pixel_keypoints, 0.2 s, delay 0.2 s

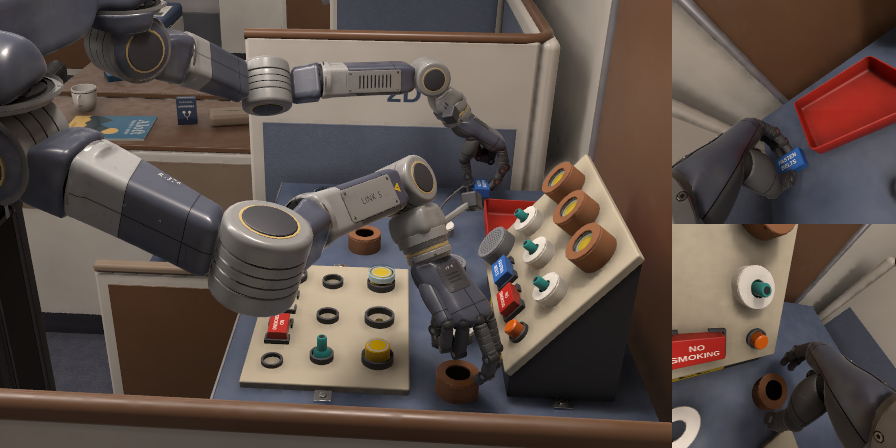R 164 174 1071, 0 89 46, 59 37 -72, 72, tips 15 3 124, 24 90 125, 6 90 125, -10 40 66, -21 39 59. L 284 -82 1584, -1 89 46, -100 1 -3, 23, tips 15 -27 124, 24 -65 125, 6 -66 125, -9 -40 59, -21 -39 54. Base. Camera 699, 0 -89 -46

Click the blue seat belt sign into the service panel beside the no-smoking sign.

R630578500600671498646719501t500500500i500500500r500501500l500500500 L621349454609440455623440455t501481495i499510497m499509496r500499498l500499498 B500500500
